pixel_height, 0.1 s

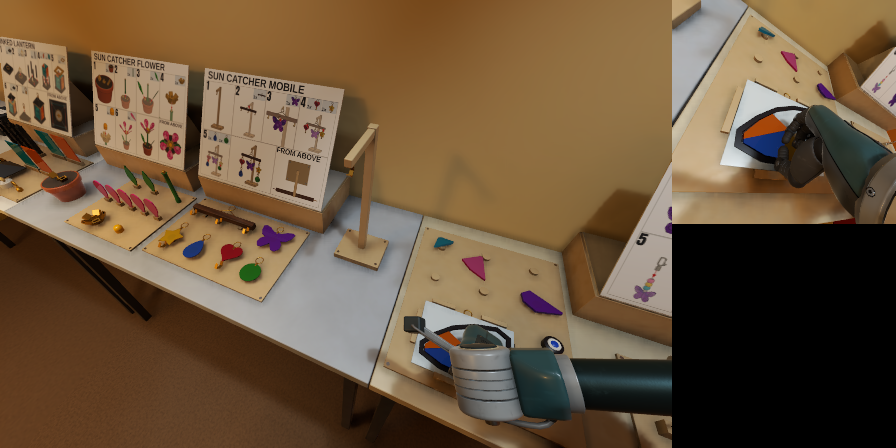R 233 564 198, -1 100 0, 66 1 75, 0, tips 18 37 106, 19 56 108, 7 43 75, -10 40 66, -21 39 59. Base. Camera 572, 0 70 71, 100 0 0

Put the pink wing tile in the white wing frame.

R457360011500500500501t500500500i500500500m500500500r500500500l500500500 B500500500
